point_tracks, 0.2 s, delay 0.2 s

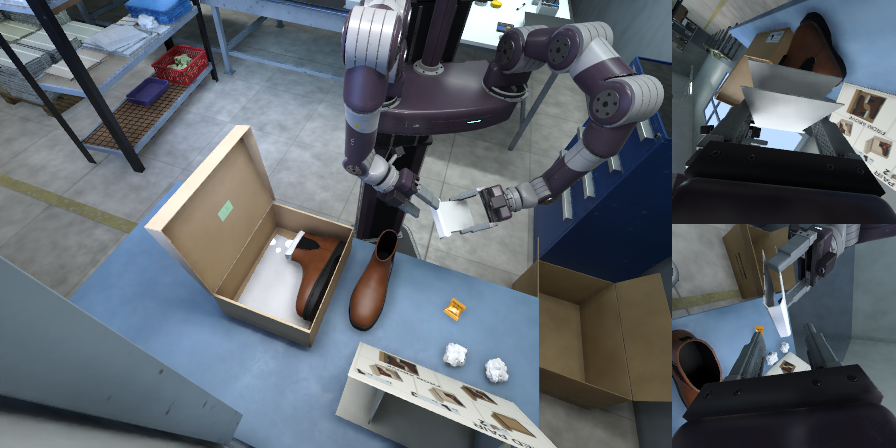R 229 -43 846, 79 49 38, 56 -31 -77, 55. L 344 -25 915, -94 29 20, 25 95 -19, 83. Base. Camera 1727, 4 -59 -80
0: (390.0, 181.5, 0.800)
1: (412.9, 211.3, 0.875)
2: (435.2, 201.2, 0.817)
10: (502.9, 201.1, 0.891)
11: (464.3, 231.8, 0.905)
12: (452.3, 196.8, 0.925)
base: (0.000, 0.000, 0.000)

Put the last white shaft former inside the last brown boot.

0: (392.5, 184.6, 0.808)
1: (415.1, 213.9, 0.882)
2: (437.3, 204.0, 0.824)
10: (502.9, 201.1, 0.891)
11: (464.3, 231.6, 0.905)
12: (452.4, 197.1, 0.924)
